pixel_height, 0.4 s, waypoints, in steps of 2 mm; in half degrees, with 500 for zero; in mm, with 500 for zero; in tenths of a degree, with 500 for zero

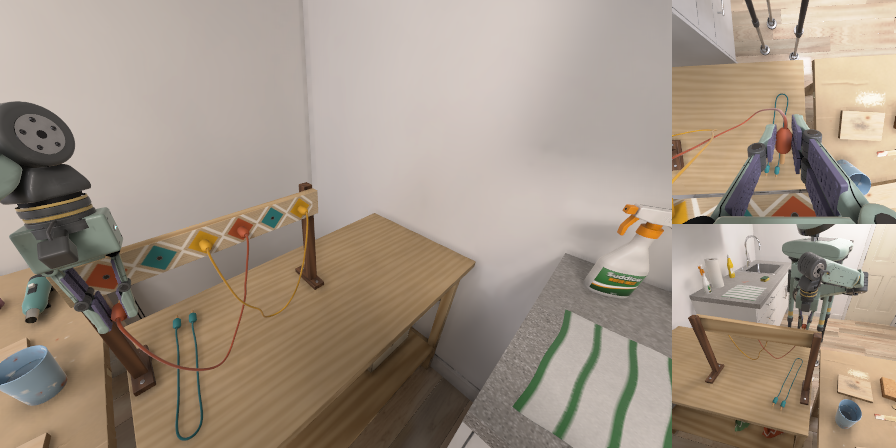R -330 301 252, 11 98 -14, -80 0 -60, 19. Base. Camera 1360, 0 51 86, 100 0 0

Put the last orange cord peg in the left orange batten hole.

R102289537500493500481 B500500500
